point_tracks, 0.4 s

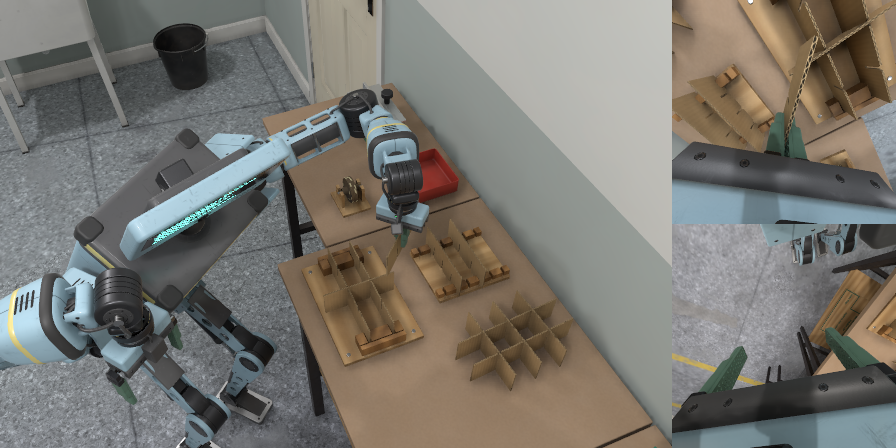R -315 251 1130, 5 67 74, 51 -65 56, 110. L 155 39 1555, 5 67 74, -90 -29 32, 2. Base. Camera 1323, -4 -67 -74
0: (133.7, 330.0, 1.041)
1: (126.8, 398.6, 1.093)
2: (176.8, 339.8, 1.166)
10: (401.7, 204.5, 1.466)
11: (396.1, 238.2, 1.558)
12: (404.9, 240.9, 1.551)
base: (0.000, 0.000, 0.000)

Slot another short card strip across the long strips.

0: (133.7, 330.0, 1.041)
1: (126.9, 398.6, 1.093)
2: (176.9, 339.9, 1.166)
10: (369.1, 209.3, 1.462)
11: (366.7, 241.7, 1.556)
12: (372.4, 246.6, 1.545)
